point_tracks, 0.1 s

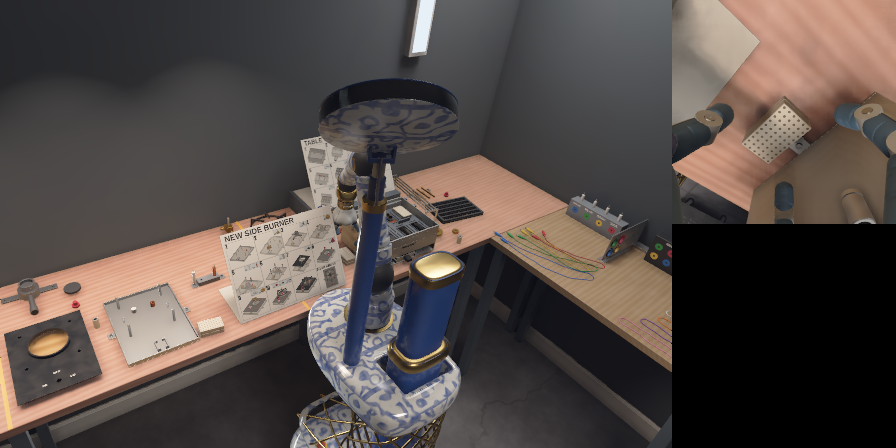R 23 59 1904, -7 82 56, 68 -37 63, 91, tips 0 -53 147, 46 27 147, -46 27 147. Base. Camera 1202, 8 -82 -57
0: (343.8, 211.9, 1.837)
1: (331.0, 244.8, 1.869)
2: (351.0, 233.2, 1.939)
3: (0.000, -0.053, 0.147)
4: (0.046, 0.027, 0.147)
5: (-0.046, 0.027, 0.147)
base: (0.000, 0.000, 0.000)

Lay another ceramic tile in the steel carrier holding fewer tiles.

0: (345.0, 220.6, 1.852)
1: (332.0, 253.0, 1.883)
2: (351.7, 241.3, 1.954)
4: (0.046, 0.026, 0.147)
5: (-0.046, 0.026, 0.147)
